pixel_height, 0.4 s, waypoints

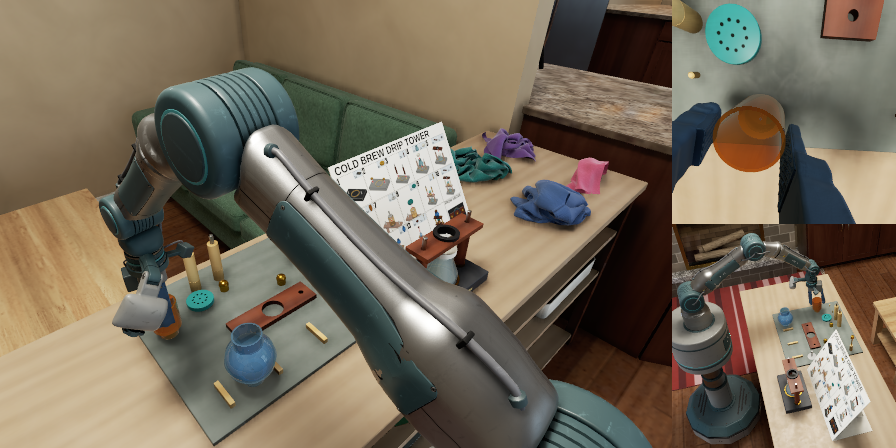R -334 632 604, 0 100 0, 48 0 -88, 59. Base. Camera 713, 0 56 83, 100 0 0

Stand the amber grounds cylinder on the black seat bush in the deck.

R170310095500500500490 B500500500
